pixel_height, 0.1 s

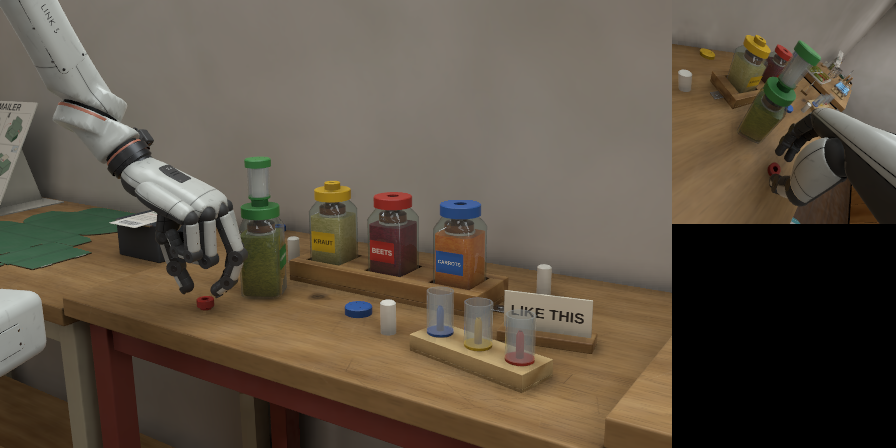R -206 350 1091, 4 100 0, 96 -4 -27, 34, tips 21 39 176, 33 94 178, 9 94 178, -14 57 93, -31 55 84. Base. Camera 393, -1 24 97, 100 3 0

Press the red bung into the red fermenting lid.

R202280044500500500499t500500500i500499499r500500500l500500500 B500500500
